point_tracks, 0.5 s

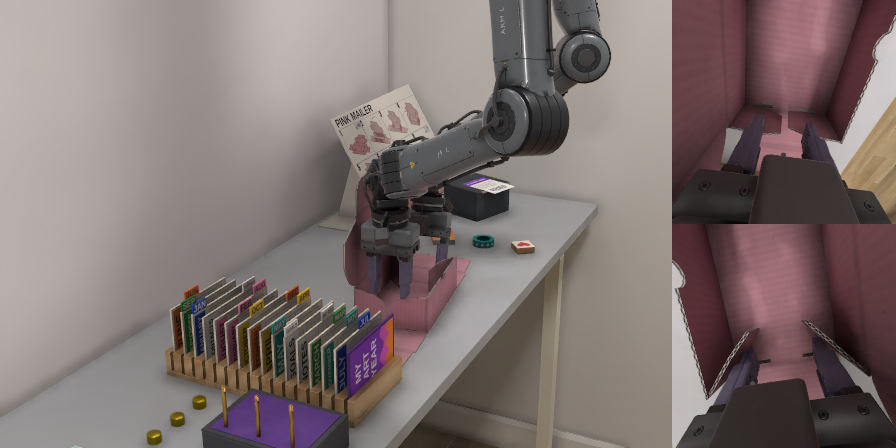R 170 95 1876, -9 99 6, -93 -10 35, 66. L 97 115 1693, 1 94 34, 92 13 -38, 47. Base. Camera 1552, -3 -94 -34
0: (425.5, 210.9, 1.868)
1: (440.8, 273.3, 1.861)
2: (399.3, 268.1, 1.890)
10: (389.3, 224.5, 1.652)
11: (406.4, 289.7, 1.681)
12: (371.3, 284.1, 1.706)
base: (0.000, 0.000, 0.000)

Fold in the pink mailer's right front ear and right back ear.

0: (420.5, 216.3, 1.832)
1: (443.9, 279.8, 1.831)
2: (390.0, 273.1, 1.869)
10: (392.2, 232.0, 1.655)
11: (410.6, 296.8, 1.683)
12: (374.5, 291.0, 1.710)
